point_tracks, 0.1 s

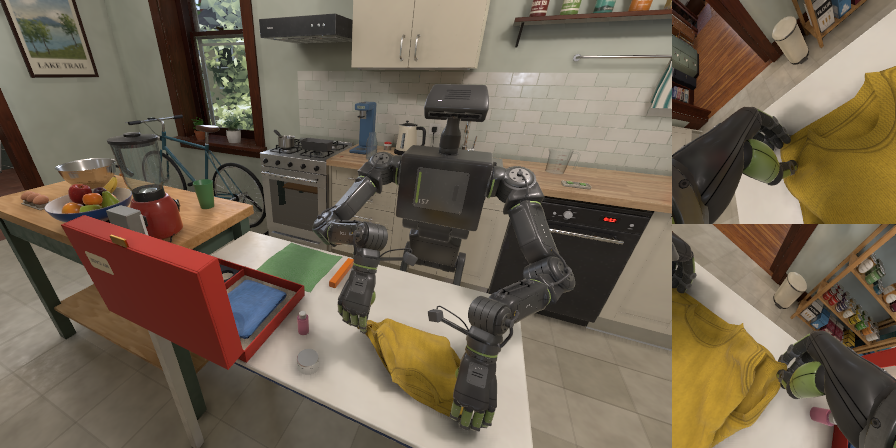R 67 250 751, 6 83 55, -40 52 -75, 0, tips 16 49 120, 23 59 126, 5 38 120, -13 47 121, -28 49 109. L 269 399 659, 7 81 59, 41 -56 72, 26, tips 15 -26 125, 21 -66 124, 4 -66 125, -13 -69 122, -28 -70 110. Base. Camera 1469, 1 -89 -45
0: (361.6, 288.8, 0.685)
1: (363.3, 319.9, 0.758)
2: (360.6, 326.1, 0.743)
3: (0.016, 0.049, 0.120)
4: (0.023, 0.059, 0.126)
5: (0.005, 0.038, 0.120)
6: (-0.013, 0.047, 0.121)
7: (-0.028, 0.049, 0.109)
10: (468.5, 377.5, 0.588)
11: (459.0, 394.9, 0.675)
12: (456.5, 415.6, 0.642)
13: (0.015, -0.026, 0.125)
14: (0.021, -0.066, 0.124)
15: (0.004, -0.066, 0.125)
16: (-0.013, -0.069, 0.122)
17: (-0.028, -0.070, 0.110)
base: (0.000, 0.000, 0.000)

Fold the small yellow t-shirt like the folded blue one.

0: (361.7, 289.0, 0.684)
1: (363.3, 320.0, 0.758)
2: (360.6, 326.2, 0.743)
3: (0.021, 0.078, 0.100)
4: (0.019, 0.032, 0.113)
5: (0.005, 0.036, 0.119)
10: (468.6, 374.6, 0.597)
11: (459.4, 391.5, 0.686)
12: (456.4, 417.3, 0.642)
13: (0.015, -0.022, 0.124)
14: (0.021, -0.075, 0.126)
15: (0.003, -0.076, 0.126)
16: (-0.013, -0.072, 0.122)
17: (-0.028, -0.075, 0.109)
